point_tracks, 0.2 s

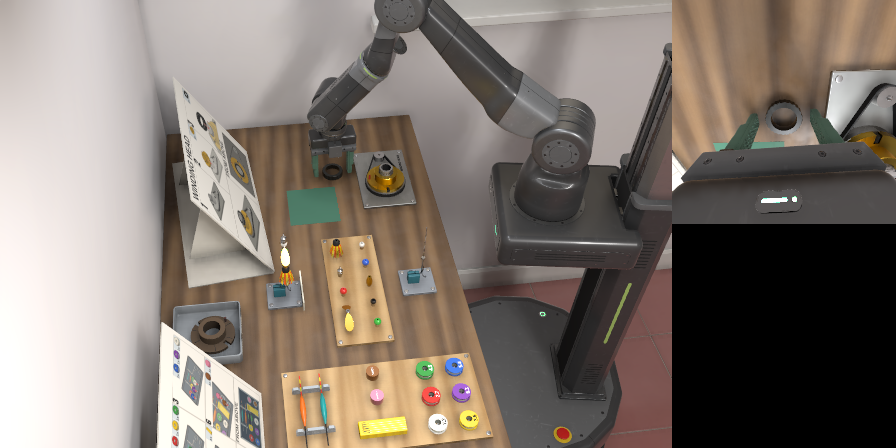R -9 -138 1964, 0 69 72, 98 -14 13, 74. Camera 1341, 0 -69 -72
0: (331.3, 131.4, 1.877)
1: (313.2, 170.6, 1.958)
2: (349.7, 165.9, 1.970)

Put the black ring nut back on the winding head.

0: (331.2, 132.0, 1.878)
1: (313.1, 171.2, 1.959)
2: (349.6, 166.5, 1.971)
